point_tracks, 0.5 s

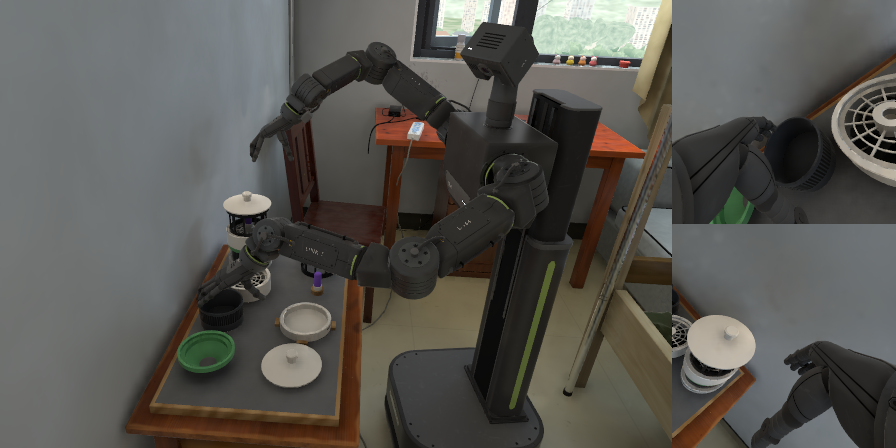R -171 -179 1317, -3 88 47, -99 2 -10, 81, tips 13 -10 103, 18 89 104, 3 90 105, -11 90 102, -24 88 86. L -231 172 1087, -3 89 46, 99 -2 10, 81, tips 13 26 93, 18 -105 94, 3 -106 95, -11 -106 91, -25 -101 75. Base. Camera 742, 3 -88 -46
0: (270.2, 112.9, 1.261)
1: (290.3, 156.7, 1.322)
2: (252.8, 156.9, 1.312)
3: (0.013, -0.010, 0.103)
4: (0.018, 0.089, 0.104)
5: (0.003, 0.090, 0.105)
6: (-0.011, 0.090, 0.102)
7: (-0.024, 0.088, 0.086)
10: (227.9, 254.0, 1.032)
11: (254.4, 299.4, 1.092)
12: (208.6, 300.9, 1.082)
13: (0.013, 0.026, 0.093)
14: (0.018, -0.105, 0.094)
15: (0.003, -0.106, 0.095)
16: (-0.011, -0.106, 0.091)
17: (-0.025, -0.101, 0.075)
base: (0.000, 0.000, 0.000)

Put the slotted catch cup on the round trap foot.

0: (270.3, 112.8, 1.260)
1: (290.4, 156.6, 1.321)
2: (252.8, 156.8, 1.311)
10: (218.1, 249.8, 1.035)
11: (244.7, 296.0, 1.093)
12: (199.3, 295.6, 1.088)
15: (0.003, -0.105, 0.095)
16: (-0.011, -0.107, 0.091)
17: (-0.025, -0.102, 0.074)
